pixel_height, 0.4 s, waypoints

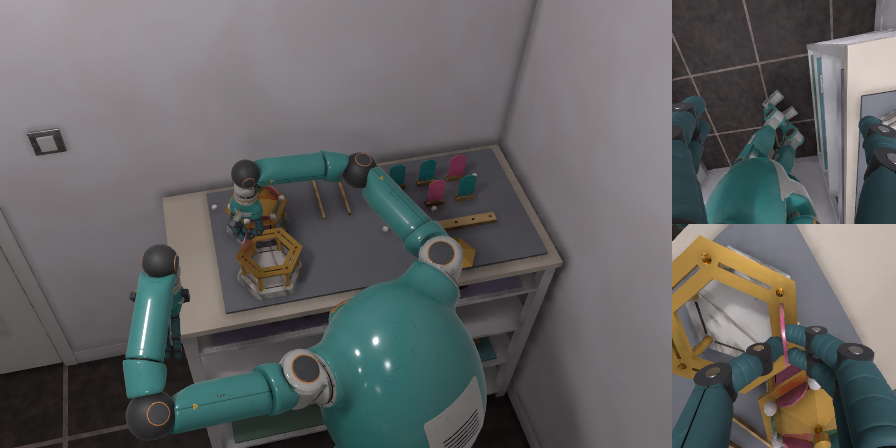R -223 1522 1262, -6 100 -1, -94 -6 34, 0, tips 0 -7 145, 12 7 146, -12 9 147. L -339 1395 888, 0 100 -1, -1 1 100, 126, tips 0 75 145, 12 -74 147, -12 -74 147. Base. Camera 1682, 1 76 65, 100 -1 0

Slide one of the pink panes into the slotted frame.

R247240131500500500500t500512494i500489495m500492496 L177324287 B500500500
